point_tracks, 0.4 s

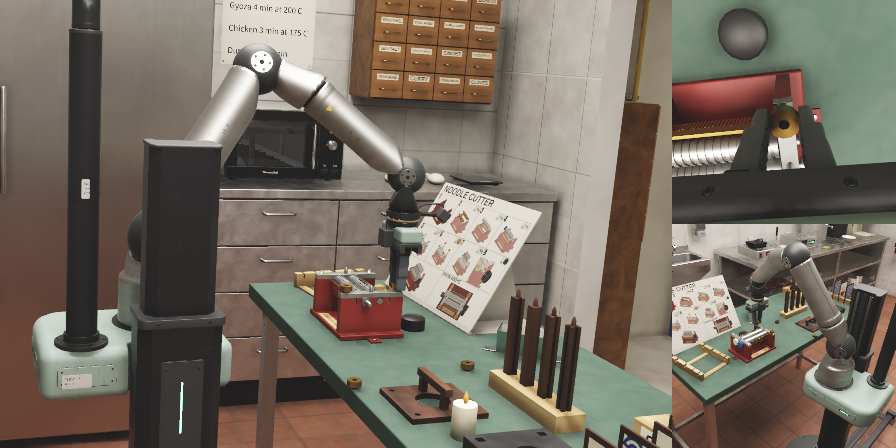R 127 120 1820, -7 98 18, 31 19 -93, 23. Camera 1407, 7 -98 -18
0: (401.3, 224.3, 1.798)
1: (392.6, 278.9, 1.840)
2: (400.5, 284.3, 1.800)

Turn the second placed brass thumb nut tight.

0: (401.2, 224.3, 1.798)
1: (385.3, 278.6, 1.838)
2: (407.9, 284.6, 1.801)
